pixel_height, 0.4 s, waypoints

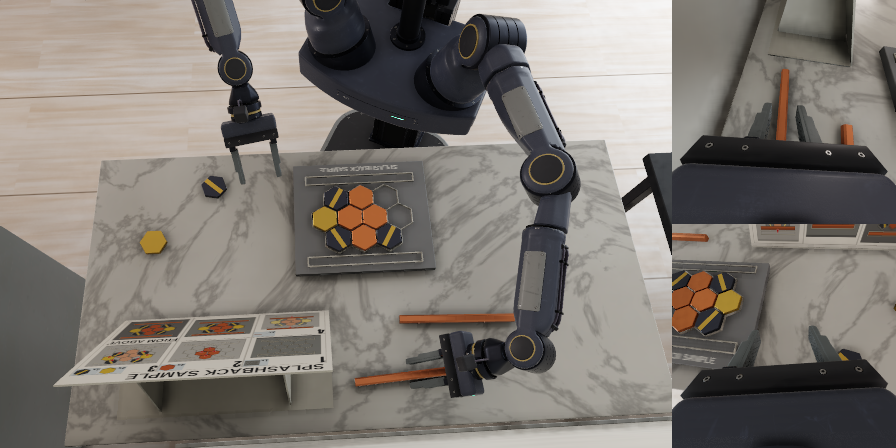R -155 1008 519, 17 67 -72, -97 0 -24, 67. L 160 1037 110, -78 62 -9, -12 0 99, 33. Base. Camera 1091, 1 93 37, 100 -1 0

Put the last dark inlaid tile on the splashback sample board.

R212168071499487500500 L414372054500500500500 B500500500
